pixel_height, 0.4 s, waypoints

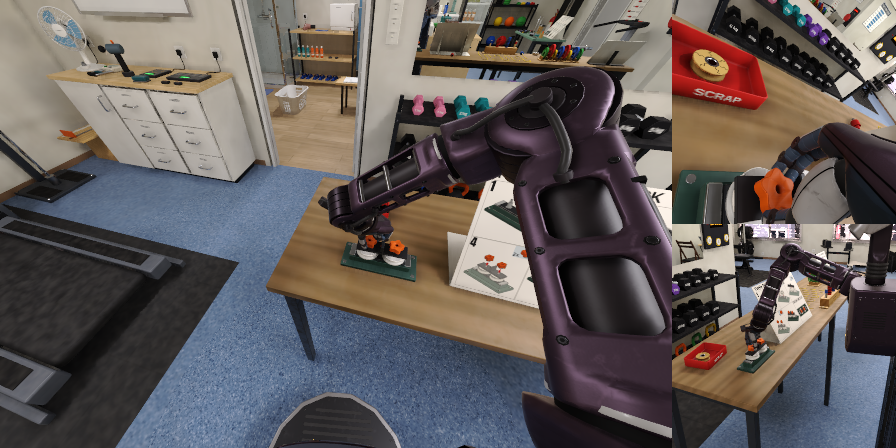R 86 443 360, 0 100 -1, 79 0 62, 27, tips 9 19 104, 21 58 105, 5 58 105, -8 35 48, -18 35 43. Base. Camera 525, 0 73 69, 100 0 0

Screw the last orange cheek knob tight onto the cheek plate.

R369239082500501500509t500494500i500506500m500506500r500499501l500499500 B500501500
